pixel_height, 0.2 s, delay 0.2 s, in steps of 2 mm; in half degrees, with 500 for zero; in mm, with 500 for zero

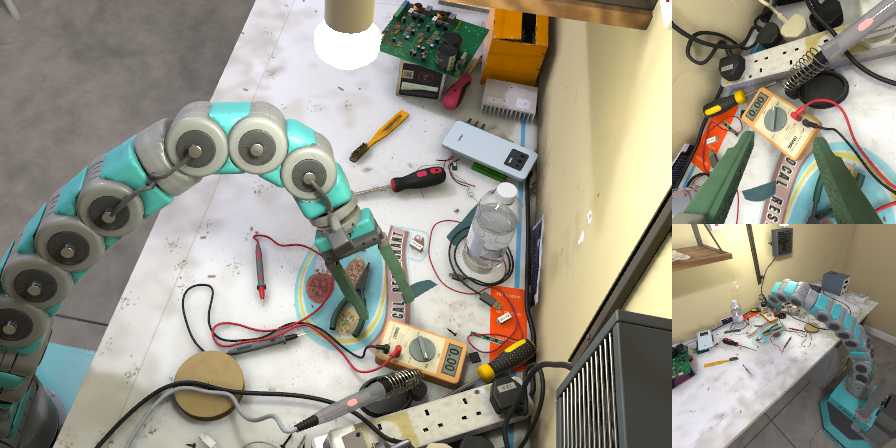R 98 823 480, 48 78 -41, -88 44 -18, 59. Camera 1690, 3 80 60, 100 -4 0

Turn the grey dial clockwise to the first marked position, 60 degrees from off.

R344278452516494494521
